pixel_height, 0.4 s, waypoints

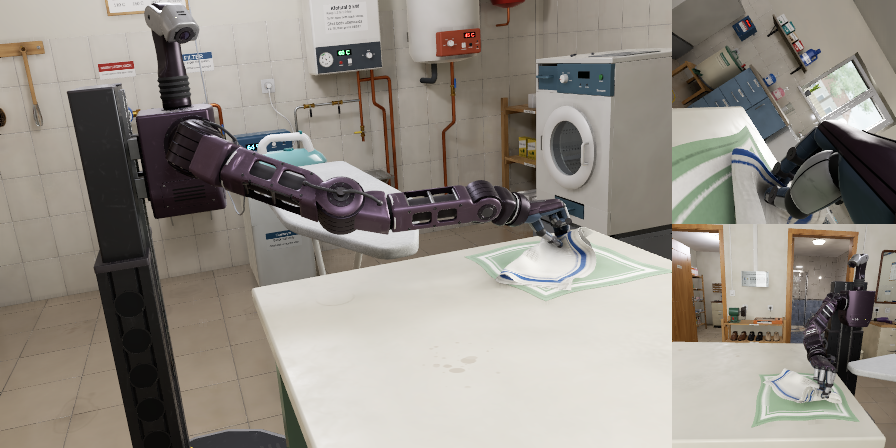R 413 399 1156, 56 83 -3, 76 -50 42, 1, tips 12 25 104, 19 38 104, 6 39 106, -8 36 47, -18 35 43. Camera 425, -3 27 96, 100 9 0

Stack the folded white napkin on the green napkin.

R561236027500500500499t501516495i498493497m498493495r500500500l500500500
